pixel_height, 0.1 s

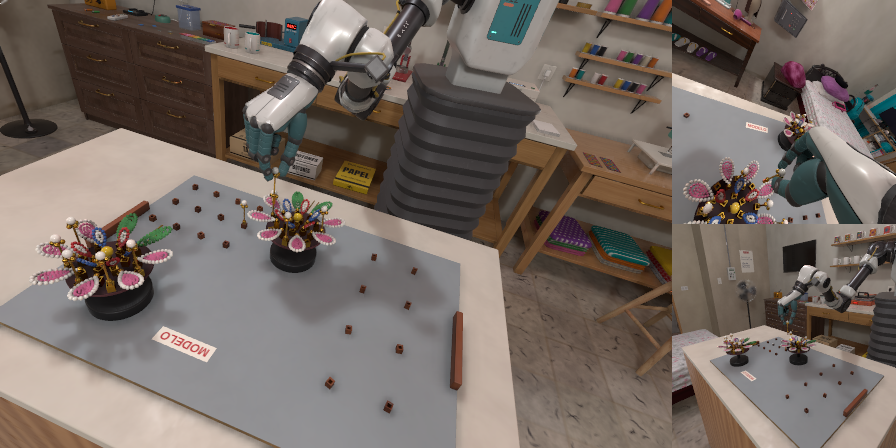R -51 269 471, -1 100 -4, -68 -4 -73, 4, tips 16 33 125, 16 60 126, 7 44 70, -10 41 63, -22 40 57. Base. Camera 475, 10 60 79, 99 -16 0

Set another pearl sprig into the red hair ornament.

R274185179500500500496t500504499i501497499m500500501r500500500l500500500 B500500500
